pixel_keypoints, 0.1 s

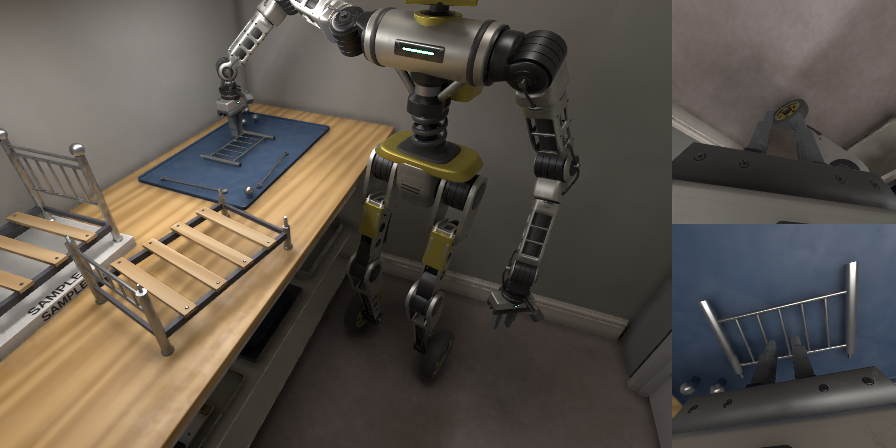R -343 -321 1319, 0 79 62, -39 57 -73, 20. L 488 293 1120, 0 79 61, -99 7 -10, 30. Base. Camera 1430, 0 -79 -62

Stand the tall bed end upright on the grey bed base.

R397321511405368510399374511 L675605500 B500500500
